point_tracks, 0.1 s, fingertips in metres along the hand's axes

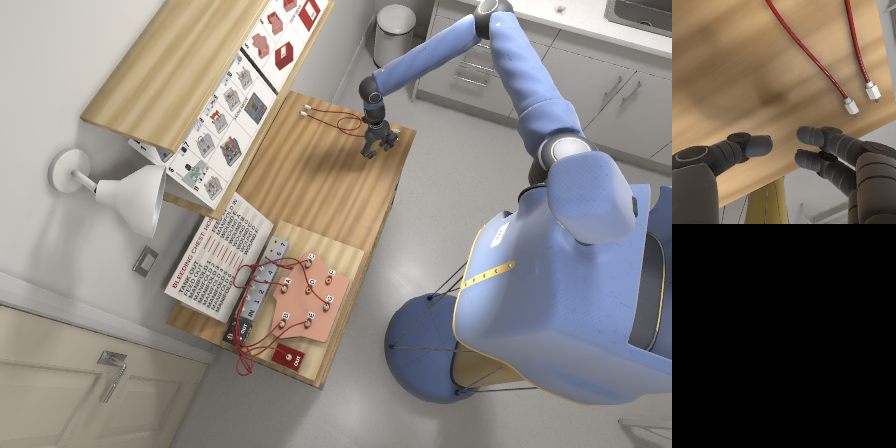R 180 -304 1807, 15 42 89, 81 -57 13, 26, tips 0 -25 159, 15 23 160, -15 24 160. Base. Camera 2438, 0 -38 -93
0: (376.2, 132.5, 1.700)
1: (373.8, 153.0, 1.804)
2: (382.6, 147.0, 1.810)
3 thumb: (0.000, -0.025, 0.159)
4 index: (0.015, 0.023, 0.160)
5 middle: (-0.015, 0.024, 0.160)
base: (0.000, 0.000, 0.000)

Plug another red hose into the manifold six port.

0: (382.8, 129.2, 1.706)
1: (379.2, 148.3, 1.814)
2: (386.5, 140.9, 1.822)
4 index: (0.015, 0.024, 0.160)
